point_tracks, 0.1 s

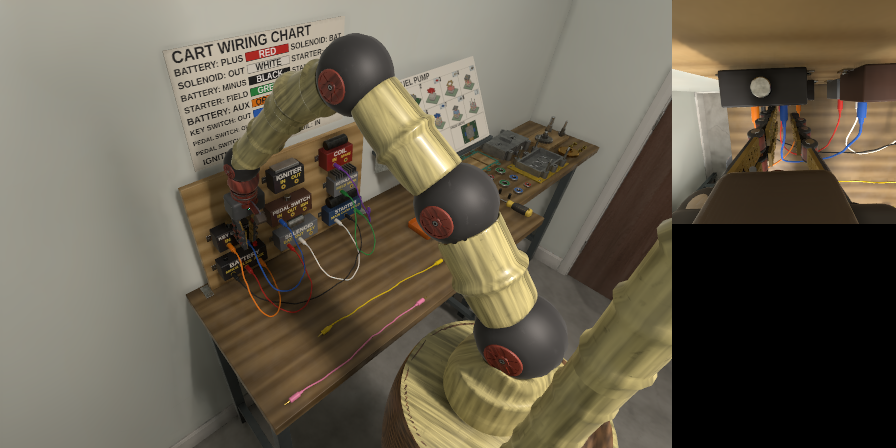R -250 38 1087, -13 63 76, 77 -42 48, 21. Camera 1833, 1 -76 -65
0: (244.3, 208.4, 0.995)
1: (239.8, 239.8, 1.077)
2: (252.5, 233.6, 1.096)

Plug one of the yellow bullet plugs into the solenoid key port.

0: (247.1, 203.1, 0.974)
1: (241.6, 236.3, 1.053)
2: (254.2, 229.7, 1.074)
